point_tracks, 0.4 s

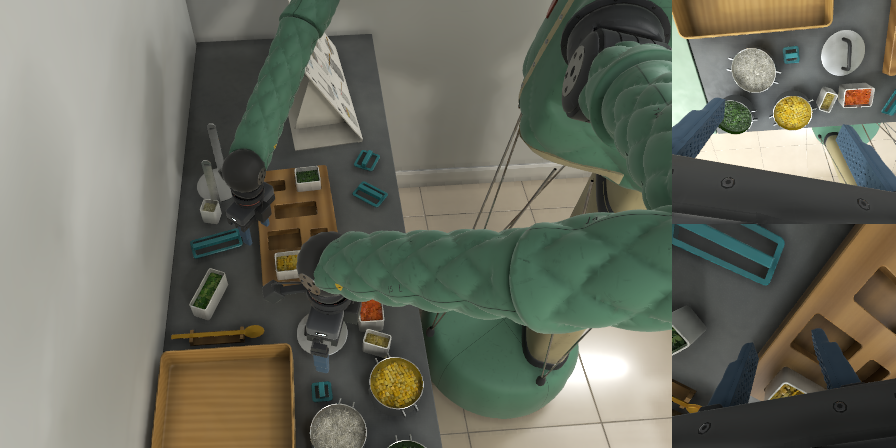R -185 15 1383, 1 59 81, 56 -68 48, 54. L -7 177 974, 1 59 81, 24 -79 57, 110. Base. Camera 2017, -1 -59 -81
0: (248.4, 196.9, 1.286)
1: (245.0, 240.3, 1.365)
2: (264.8, 218.6, 1.401)
10: (329.4, 295.1, 0.877)
11: (339.8, 297.1, 1.011)
12: (320.6, 368.1, 0.937)
base: (0.000, 0.000, 0.000)

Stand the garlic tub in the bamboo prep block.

0: (233.6, 187.6, 1.302)
1: (227.8, 228.3, 1.385)
2: (254.1, 212.2, 1.412)
10: (329.3, 295.0, 0.877)
11: (339.7, 297.0, 1.011)
12: (320.6, 368.0, 0.937)
